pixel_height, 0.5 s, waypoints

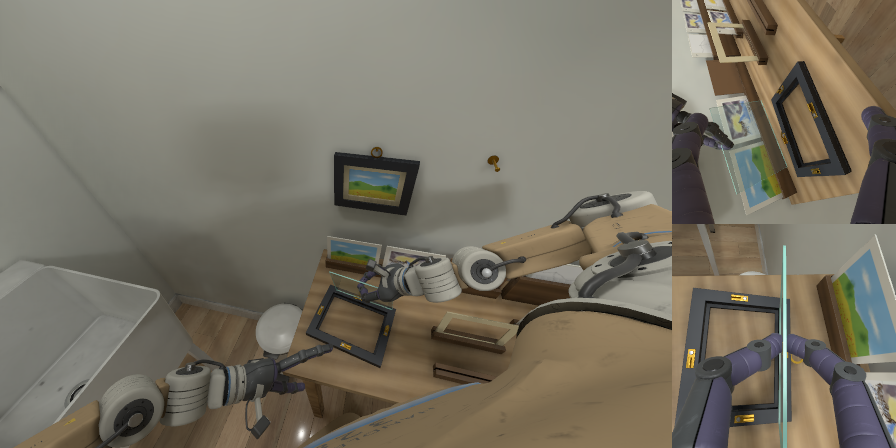R 71 567 364, -50 75 44, 41 -23 88, 0, tips 0 -7 145, 0 6 146. L -51 594 169, 82 49 29, -43 87 -26, 126, tips 0 75 146, 0 -74 147. Base. Head -31 43. Camera 741, 0 69 72, 100 0 0

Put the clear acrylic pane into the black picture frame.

R361286158500500500501t500520489i500471482 L311368147 B500500500 E500500
